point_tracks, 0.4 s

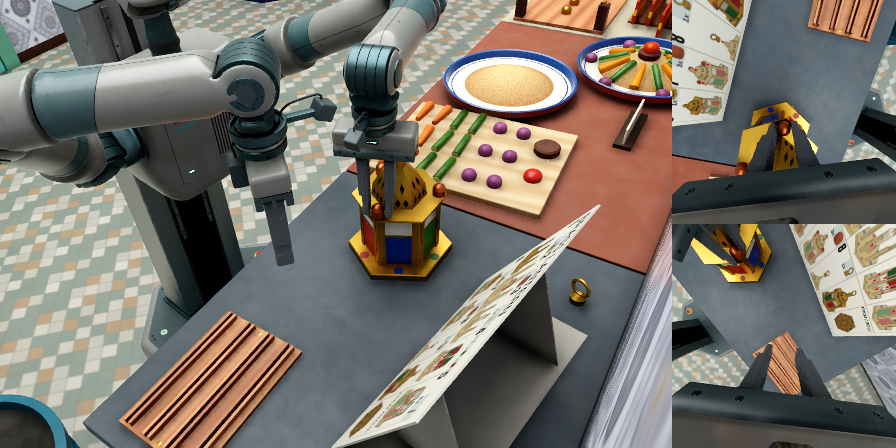R -77 28 804, 8 74 67, 23 64 -73, 42. L 73 -29 983, 8 73 67, -97 -11 23, 27. Base. Camera 794, -8 -74 -67
0: (266.9, 175.7, 0.724)
1: (277.0, 228.5, 0.827)
2: (284.1, 257.9, 0.782)
10: (375.0, 149.3, 0.902)
11: (363.7, 204.8, 0.989)
12: (390.6, 207.6, 0.978)
base: (0.000, 0.000, 0.000)

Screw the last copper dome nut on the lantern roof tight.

0: (267.1, 175.7, 0.724)
1: (277.0, 228.6, 0.827)
2: (284.1, 257.9, 0.782)
10: (375.0, 148.9, 0.903)
11: (367.2, 204.2, 0.988)
12: (386.7, 208.0, 0.977)
